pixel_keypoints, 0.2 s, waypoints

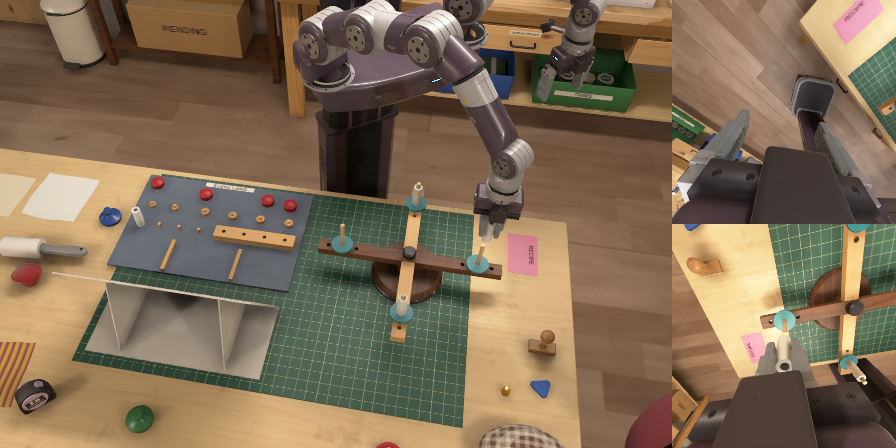R 340 12 1370, 0 62 78, -98 -15 12, 21. L 559 -337 1539, 0 62 78, -91 33 -25, 94. Base. Camera 1311, -1 -62 -78

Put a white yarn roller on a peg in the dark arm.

R661456505655509505646507504 L735237500703307500740288500 B500500500
